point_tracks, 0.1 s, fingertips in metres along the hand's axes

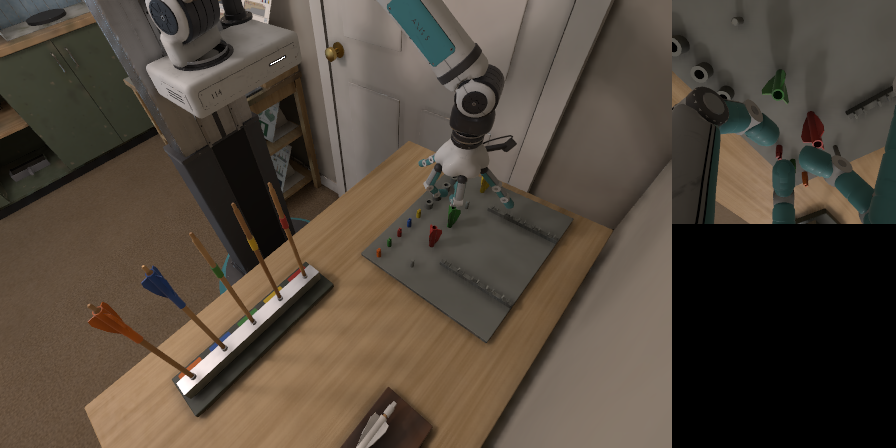R 265 -68 779, 8 63 77, -70 59 -41, 24, tips 0 -20 132, 112 -37 129, 12 16 132, -12 16 133, -108 -35 134. Base. Camera 718, -11 -64 -76
0: (462.3, 151.3, 0.687)
1: (456.6, 187.8, 0.788)
2: (446.0, 198.3, 0.770)
3 thumb: (0.000, -0.020, 0.132)
4 index: (0.112, -0.037, 0.129)
5 middle: (0.012, 0.016, 0.132)
6 ring: (-0.012, 0.016, 0.133)
7 little: (-0.108, -0.035, 0.134)
base: (0.000, 0.000, 0.000)

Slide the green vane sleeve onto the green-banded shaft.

0: (464.0, 155.6, 0.710)
1: (460.0, 190.8, 0.810)
2: (449.7, 201.3, 0.793)
4 index: (0.113, -0.037, 0.129)
6 ring: (-0.012, 0.016, 0.132)
7 little: (-0.111, -0.036, 0.131)
